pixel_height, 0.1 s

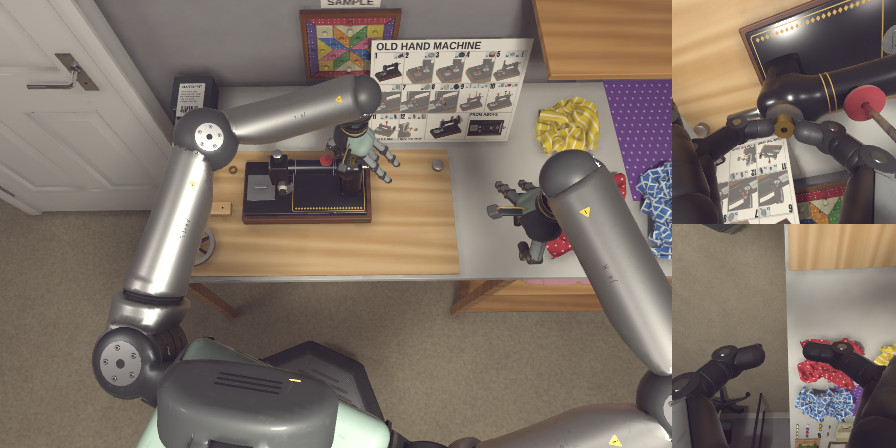R 343 820 274, 0 100 0, -5 0 100, 30, tips 0 -25 129, 23 102 129, 0 23 131, -23 103 129. L 34 980 522, 1 100 -1, -93 1 37, 14, tips 0 17 129, 23 -98 133, 0 -15 131, -23 -103 129. Base. Camera 1199, -1 94 34, 100 1 0

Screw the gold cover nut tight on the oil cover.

R518234379500500500501t500500500i500501500m500500500r500500500 L352159219500518500499t500500499i500496496m500503498r500501501 B500500500
